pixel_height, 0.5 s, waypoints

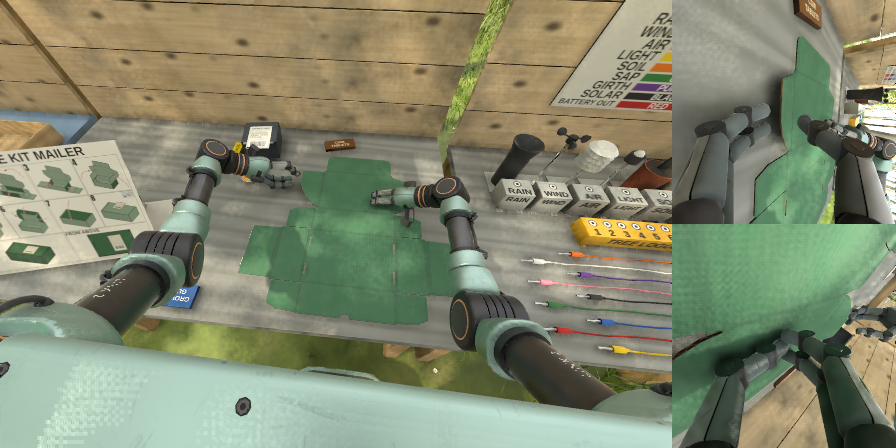R 123 643 519, -69 60 41, -72 -64 -27, 0, tips 0 -4 143, 12 5 146, -12 2 147. L -139 607 583, 76 59 27, 63 -78 -7, 29, tips 0 24 145, 12 -23 147, -12 -22 146. Base. Head 7 56. Camera 661, 0 83 56, 100 0 0

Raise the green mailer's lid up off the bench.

R374200043486509507500t500501499i500493498m500497498 L298180038501499497495t500496500i500504500m500503500 B500500500 E499500
